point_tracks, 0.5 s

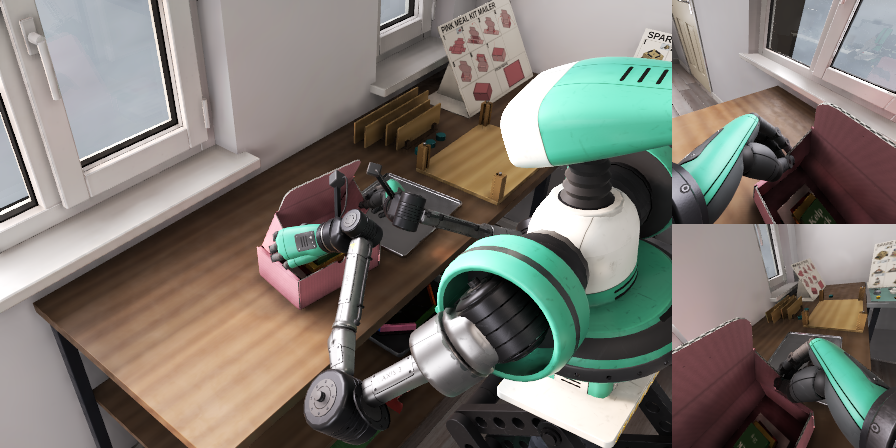R 65 -45 1461, -61 26 75, 52 -58 63, 0, tips 17 42 124, 21 56 127, 5 59 123, -13 57 120, -28 55 109. L -101 35 1350, -23 11 97, 95 -19 25, 0, tips 17 -39 124, 22 -55 125, 4 -51 124, -12 -59 121, -28 -51 109. Base. Camera 998, -1 -80 -60
0: (401.4, 186.4, 1.371)
1: (362.1, 205.3, 1.454)
2: (366.5, 200.2, 1.467)
3: (0.017, 0.042, 0.124)
4: (0.021, 0.056, 0.127)
5: (0.005, 0.059, 0.123)
6: (-0.013, 0.057, 0.120)
7: (-0.028, 0.055, 0.109)
10: (296.2, 234.8, 1.234)
11: (290.6, 239.0, 1.352)
12: (281.2, 240.9, 1.347)
13: (0.017, -0.039, 0.124)
14: (0.022, -0.055, 0.125)
15: (0.004, -0.051, 0.124)
16: (-0.012, -0.059, 0.121)
17: (-0.028, -0.051, 0.109)
base: (0.000, 0.000, 0.000)

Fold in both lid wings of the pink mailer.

0: (403.9, 192.9, 1.378)
1: (364.9, 212.1, 1.461)
2: (369.1, 207.0, 1.474)
3: (0.014, 0.058, 0.117)
4: (0.020, 0.039, 0.121)
5: (0.005, 0.058, 0.123)
10: (296.7, 242.1, 1.238)
11: (292.2, 246.0, 1.357)
12: (282.3, 248.0, 1.352)
13: (0.017, -0.038, 0.124)
14: (0.022, -0.056, 0.125)
15: (0.004, -0.053, 0.124)
16: (-0.012, -0.061, 0.121)
17: (-0.028, -0.053, 0.109)
